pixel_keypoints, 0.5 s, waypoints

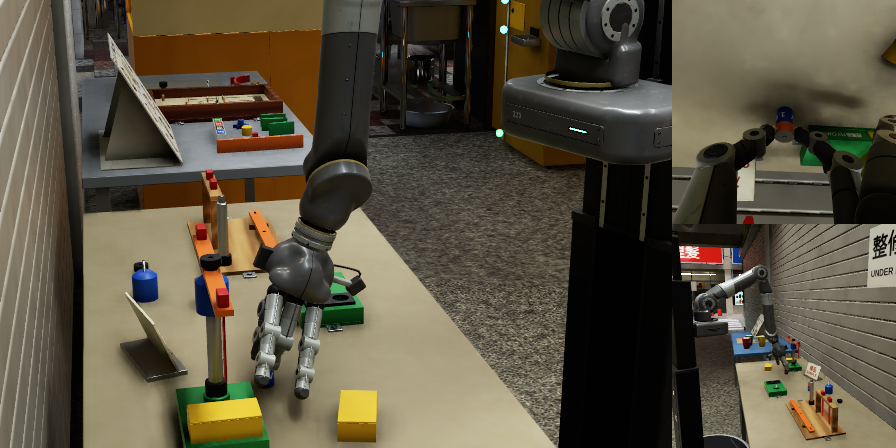R -103 186 1584, -38 90 20, 22 30 -93, 23, tips 0 -24 176, 30 122 160, 0 22 178, -30 125 157. Base. Camera 714, -1 -95 -31

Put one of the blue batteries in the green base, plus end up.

R459580500427687494429696505t500515494i500492506m500477490r500491507
